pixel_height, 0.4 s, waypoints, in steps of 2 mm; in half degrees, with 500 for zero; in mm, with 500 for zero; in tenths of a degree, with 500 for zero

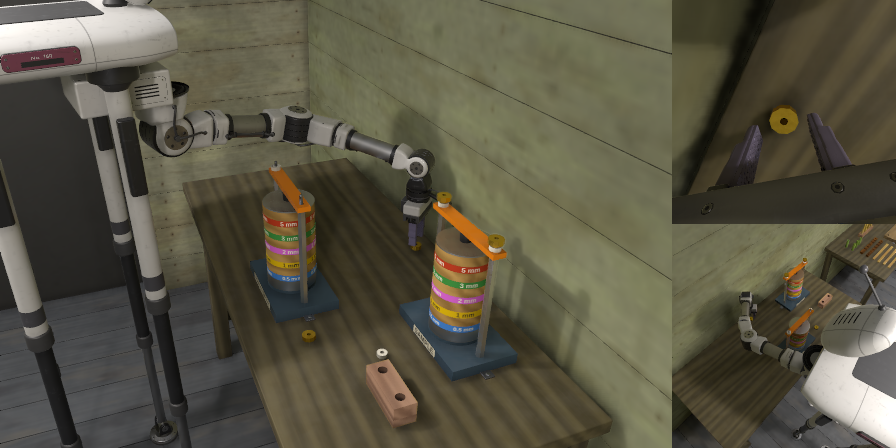R 225 872 1492, 1 100 -1, -45 0 -90, 48. Base. Camera 1673, 0 49 87, 100 0 0

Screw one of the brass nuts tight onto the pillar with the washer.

R415243388 B500500500
